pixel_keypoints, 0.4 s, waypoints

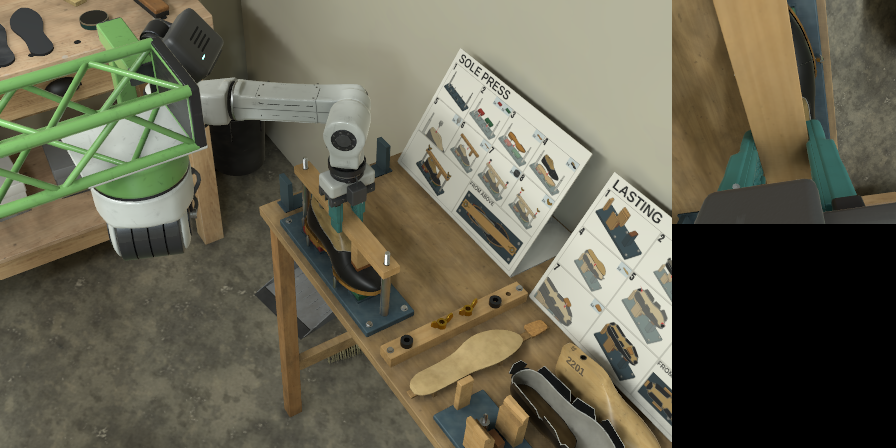R 21 -8 1664, 1 72 70, -87 36 -35, 36. Base. Camera 1302, 0 -72 -70

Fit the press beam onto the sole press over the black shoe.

R510424501525484502495503499 B500500500
